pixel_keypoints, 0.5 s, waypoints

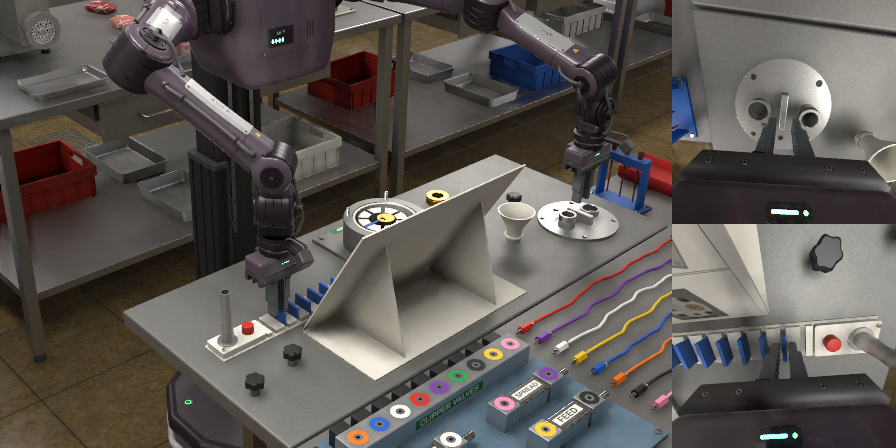R -107 152 1728, -1 87 48, -74 31 -59, 13. L 541 -64 2074, -1 88 48, -73 32 -60, 21. Base. Camera 1013, 1 -87 -49

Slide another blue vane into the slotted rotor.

R441522494446604492438609496 L750381500 B500500500
